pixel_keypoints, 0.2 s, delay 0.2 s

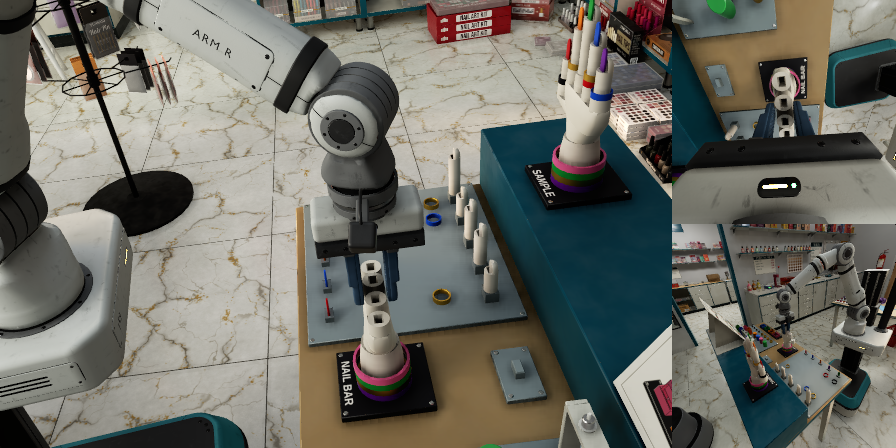R 43 73 716, 12 79 60, -99 13 3, 26. Camera 649, -12 -79 -60

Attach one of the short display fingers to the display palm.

R527466499561590499512600500
